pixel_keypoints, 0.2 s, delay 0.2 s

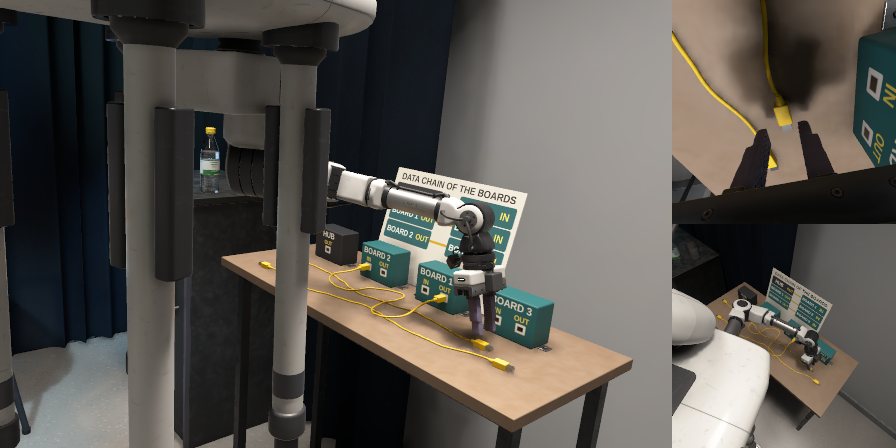R 302 211 1176, 9 100 3, 78 -9 62, 31. Camera 499, 7 -97 -23

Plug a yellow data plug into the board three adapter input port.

R637587509635677509650669509
